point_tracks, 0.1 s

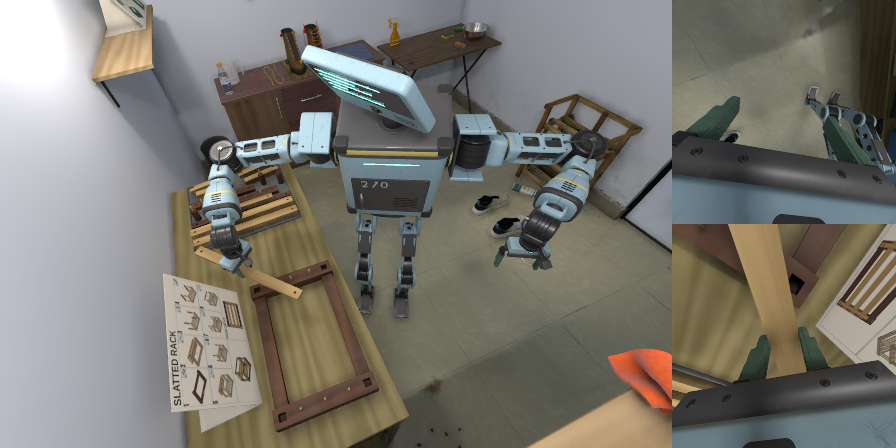R -339 171 1158, 9 62 78, -44 72 -53, 38. L 606 136 1045, 9 63 77, -98 -6 17, 110. Base. Camera 1084, -9 -63 -77
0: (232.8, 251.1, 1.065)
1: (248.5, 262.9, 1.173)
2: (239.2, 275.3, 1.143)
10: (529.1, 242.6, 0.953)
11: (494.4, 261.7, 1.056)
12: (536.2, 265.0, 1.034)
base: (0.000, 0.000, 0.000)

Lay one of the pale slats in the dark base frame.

0: (237.9, 263.9, 1.024)
1: (253.4, 276.7, 1.128)
2: (243.8, 286.5, 1.106)
10: (529.2, 242.7, 0.953)
11: (494.5, 261.8, 1.056)
12: (536.2, 265.1, 1.035)
